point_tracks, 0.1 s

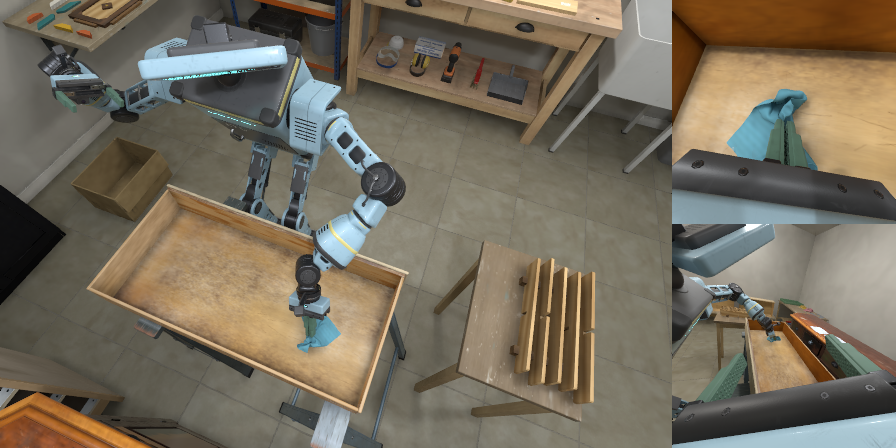R -657 -329 944, 74 62 -27, -58 37 -73, 110. L -76 320 1020, 1 93 37, -90 -16 41, 3. Base. Camera 1093, 2 -51 -86
0: (73.2, 81.2, 0.976)
1: (120.7, 100.8, 0.991)
2: (69.3, 106.1, 0.896)
10: (308.1, 296.5, 0.975)
11: (306.3, 329.5, 1.025)
12: (312.9, 331.7, 1.016)
base: (0.000, 0.000, 0.000)

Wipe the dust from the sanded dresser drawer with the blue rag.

0: (73.2, 81.4, 0.976)
1: (120.7, 101.0, 0.991)
2: (69.3, 106.4, 0.896)
10: (324.1, 303.8, 0.971)
11: (324.0, 337.1, 1.019)
12: (331.4, 339.5, 1.007)
